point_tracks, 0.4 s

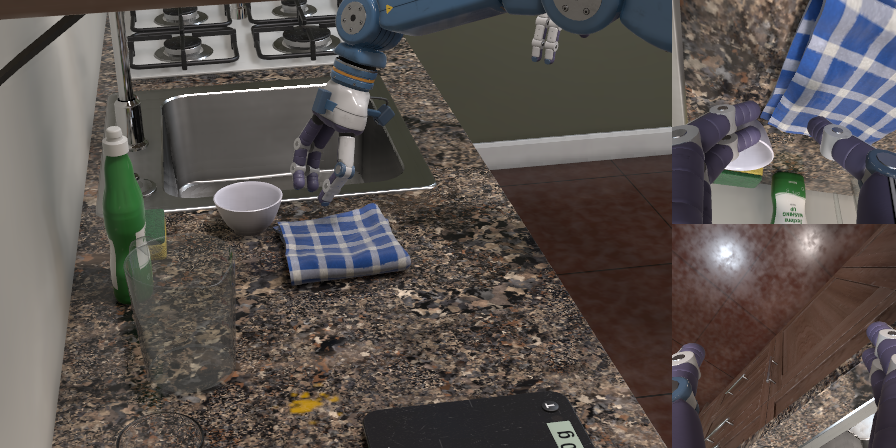R 376 -302 1846, 3 89 46, -60 39 -70, 126, tips 0 -75 146, 12 74 147, -12 74 147. L -26 -52 1536, -31 92 25, 47 38 -80, 38, tips 0 28 146, 12 -27 147, -12 -27 147. Camera 733, -3 -89 -46
0: (568.1, -32.0, 1.791)
1: (583.0, 28.4, 1.898)
2: (542.6, 52.5, 1.795)
3: (0.000, -0.075, 0.146)
4: (0.012, 0.074, 0.147)
5: (-0.012, 0.074, 0.147)
10: (342.9, 102.8, 1.506)
11: (325.5, 192.9, 1.513)
12: (306.2, 178.1, 1.559)
13: (0.000, 0.028, 0.146)
14: (0.012, -0.027, 0.147)
15: (-0.012, -0.027, 0.147)

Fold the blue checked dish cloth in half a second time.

0: (568.2, -32.0, 1.791)
1: (583.0, 28.3, 1.898)
2: (542.5, 52.5, 1.795)
10: (348.4, 116.6, 1.515)
11: (326.8, 205.2, 1.517)
12: (317.0, 192.7, 1.571)
